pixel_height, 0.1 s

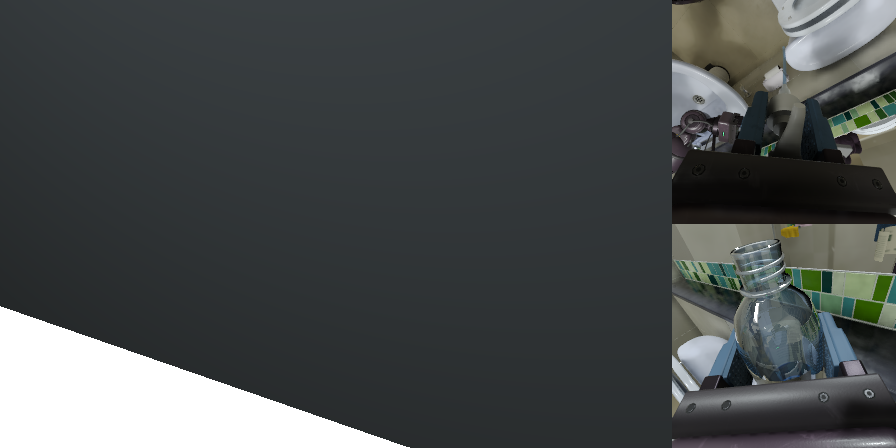R -124 799 975, 21 0 -98, -98 -1 -21, 61. L 169 579 1013, 1 100 1, 30 1 -95, 32. Camera 911, -3 55 83, 100 5 0

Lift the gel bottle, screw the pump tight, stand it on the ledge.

R320302105500490500494 L467165333500500500468
